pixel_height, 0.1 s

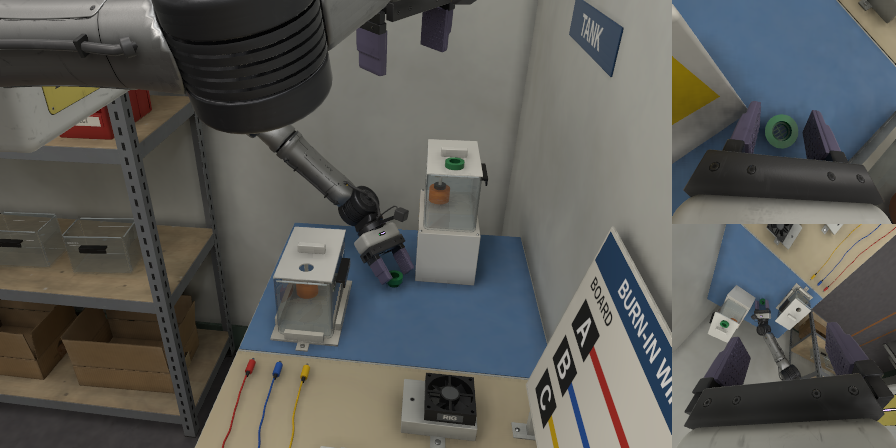R 80 156 682, 1 99 15, -78 11 -62, 94. L 120 713 1003, 46 63 -63, -81 -1 -59, 54. Camera 750, -1 51 86, 100 2 0

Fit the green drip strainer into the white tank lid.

R404048594500500500500 L395271036500500500477
